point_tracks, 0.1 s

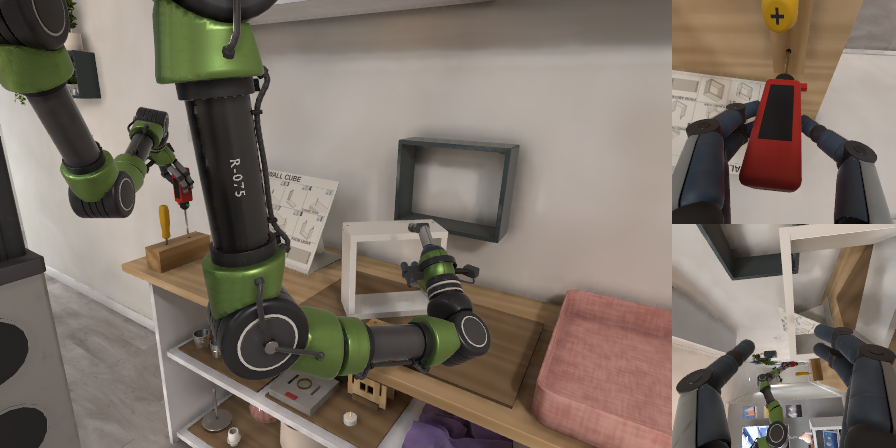R 156 50 856, -18 -30 94, -1 95 30, 65, tips 0 -42 145, 12 41 146, -12 41 147. L -490 -121 1322, 32 75 57, -78 -14 61, 35, tips 0 22 143, 12 -31 147, -12 -30 147. Base. Camera 1314, 1 -95 -30
0: (435.0, 271.0, 0.744)
1: (412.5, 227.5, 0.843)
2: (409.7, 266.4, 0.869)
3: (0.000, -0.042, 0.145)
4: (0.012, 0.041, 0.146)
5: (-0.012, 0.041, 0.147)
10: (159.1, 152.6, 1.253)
11: (175.6, 184.2, 1.339)
12: (185.2, 185.6, 1.305)
13: (0.000, 0.022, 0.143)
14: (0.012, -0.031, 0.147)
15: (-0.012, -0.030, 0.147)
base: (0.000, 0.000, 0.000)

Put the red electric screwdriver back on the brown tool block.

0: (435.0, 271.2, 0.744)
1: (412.6, 227.5, 0.843)
2: (409.7, 266.6, 0.869)
3: (0.000, -0.041, 0.145)
4: (0.012, 0.040, 0.146)
5: (-0.012, 0.040, 0.147)
10: (162.3, 155.6, 1.253)
11: (178.7, 187.0, 1.336)
12: (186.2, 188.3, 1.313)
13: (0.000, -0.011, 0.125)
14: (0.012, 0.002, 0.136)
15: (-0.012, 0.001, 0.136)
